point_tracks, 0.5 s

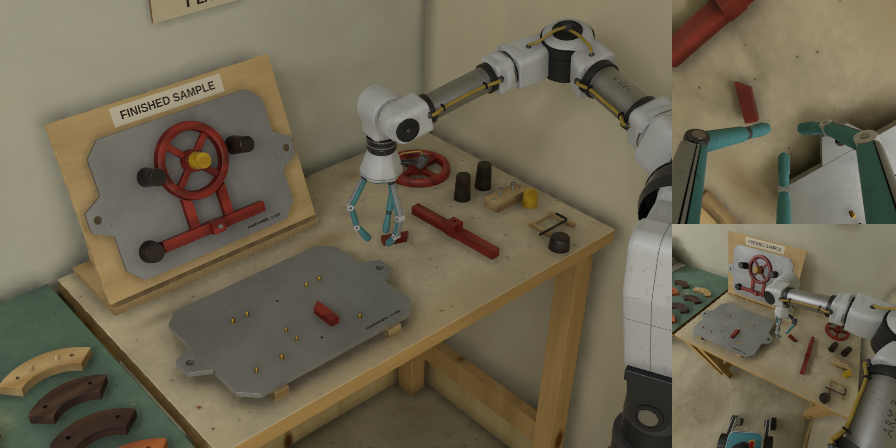R 93 23 1928, 2 83 55, -42 51 -75, 39, tips 0 -26 200, 23 13 200, -22 12 200. Base. Camera 1141, -2 -83 -55
0: (380.2, 184.3, 1.862)
1: (385.2, 226.7, 1.950)
2: (374.2, 241.3, 1.906)
3: (0.000, -0.026, 0.200)
4: (0.023, 0.013, 0.200)
5: (-0.022, 0.012, 0.200)
base: (0.000, 0.000, 0.000)

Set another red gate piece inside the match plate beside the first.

0: (393.9, 170.9, 1.917)
1: (402.1, 214.0, 2.000)
2: (384.2, 225.2, 1.966)
4: (0.022, 0.013, 0.199)
